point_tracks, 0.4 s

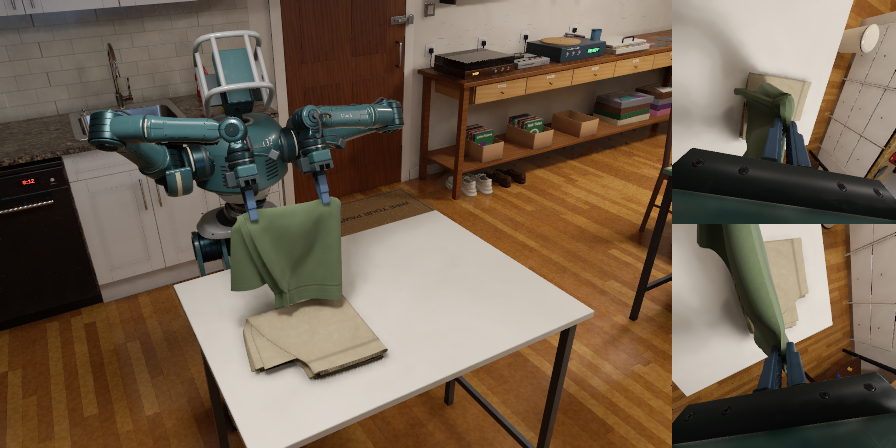R -203 -20 1314, 20 98 9, 36 1 -93, 8. L -30 -63 1386, 21 97 8, 35 0 -94, 7. Base. Camera 1722, -3 -88 -47
0: (240.8, 166.2, 1.303)
1: (250.3, 214.8, 1.327)
2: (252.8, 214.8, 1.301)
10: (313.3, 152.2, 1.376)
11: (325.2, 198.0, 1.374)
12: (321.7, 198.5, 1.399)
base: (0.000, 0.000, 0.000)

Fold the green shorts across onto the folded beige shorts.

0: (244.5, 173.3, 1.273)
1: (255.5, 223.3, 1.285)
2: (257.8, 222.3, 1.261)
10: (318.2, 158.6, 1.346)
11: (331.7, 204.7, 1.333)
12: (328.5, 205.9, 1.357)
